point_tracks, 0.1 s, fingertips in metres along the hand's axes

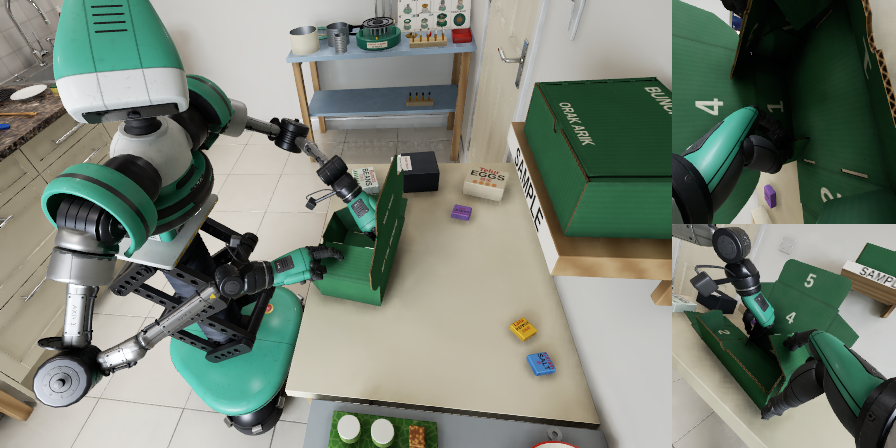R -39 106 907, 56 31 77, 75 -58 -32, 96, tips 15 -12 123, 24 105 124, 6 106 125, -10 40 66, -22 39 59. L 124 25 1022, 59 40 71, -29 -71 64, 0, tips 16 -39 123, 23 -52 124, 7 -50 125, -10 -43 56, -22 -42 51. Base. Camera 784, -11 -72 -69
0: (285.6, 254.8, 0.815)
1: (301.3, 279.8, 0.925)
2: (336.7, 253.8, 0.889)
3 thumb: (0.015, -0.012, 0.123)
4 index: (0.024, 0.105, 0.124)
5 middle: (0.006, 0.106, 0.125)
6 ring: (-0.010, 0.040, 0.066)
7 little: (-0.022, 0.039, 0.059)
10: (356.4, 214.0, 0.937)
11: (379.1, 229.6, 1.028)
12: (381.9, 234.9, 1.015)
13 thumb: (0.016, -0.039, 0.123)
14 index: (0.023, -0.052, 0.124)
15 middle: (0.007, -0.050, 0.125)
16 ring: (-0.010, -0.043, 0.056)
17 little: (-0.022, -0.042, 0.051)
base: (0.000, 0.000, 0.000)

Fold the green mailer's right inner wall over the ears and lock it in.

0: (286.1, 255.0, 0.816)
1: (301.5, 280.1, 0.926)
2: (337.1, 254.1, 0.889)
3 thumb: (0.015, -0.011, 0.123)
4 index: (0.023, 0.098, 0.126)
7 little: (-0.021, 0.039, 0.059)
10: (356.6, 215.7, 0.941)
11: (379.0, 231.0, 1.032)
12: (381.7, 236.3, 1.020)
13 thumb: (0.020, -0.072, 0.104)
14 index: (0.021, -0.042, 0.120)
15 middle: (0.005, -0.036, 0.117)
16 ring: (-0.010, -0.043, 0.055)
17 little: (-0.021, -0.041, 0.051)
